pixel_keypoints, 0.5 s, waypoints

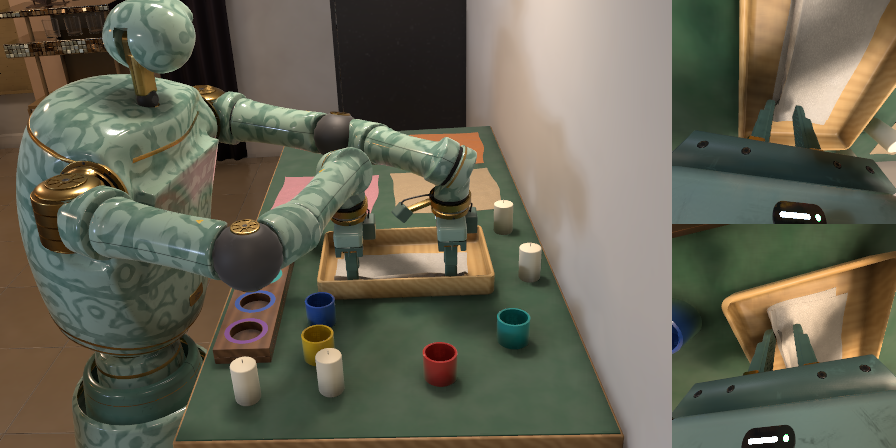R 31 81 1270, 9 79 60, 5 -61 79, 26. L 205 70 1254, 10 79 60, 6 -61 79, 26. Base. Camera 1467, -8 -90 -44

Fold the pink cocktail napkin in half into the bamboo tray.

R510460496515562478515534494 L610451497611526494613554479 B500500500
